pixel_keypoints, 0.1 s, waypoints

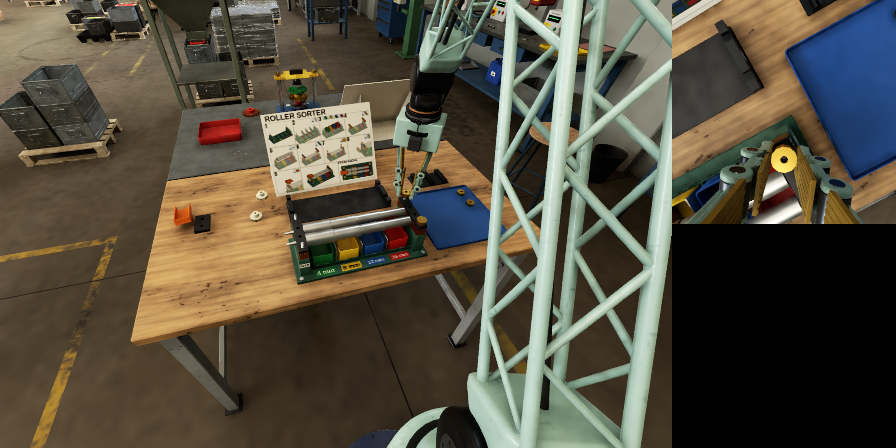R 222 -109 925, 0 71 71, 93 26 -26, 28. Base. Head -15 45. Camera 738, 0 -71 -71

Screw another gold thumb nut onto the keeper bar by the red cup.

R575402508563448506575453509 B500501500 E496499
